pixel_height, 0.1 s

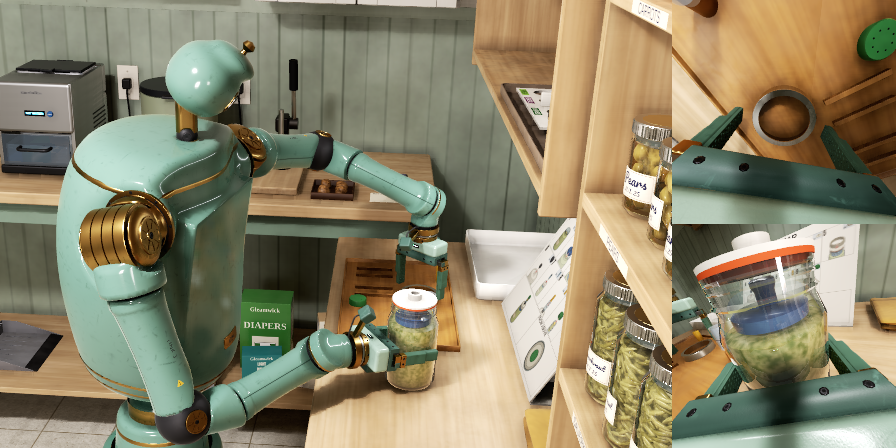R 179 822 1502, 89 10 43, 44 0 -90, 98. L 218 859 1841, 0 100 -1, -70 1 71, 109. Base. Camera 901, 1 36 93, 100 -3 0

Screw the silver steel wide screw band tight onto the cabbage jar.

R415341079500500500490 L419291026500499500500 B500500500
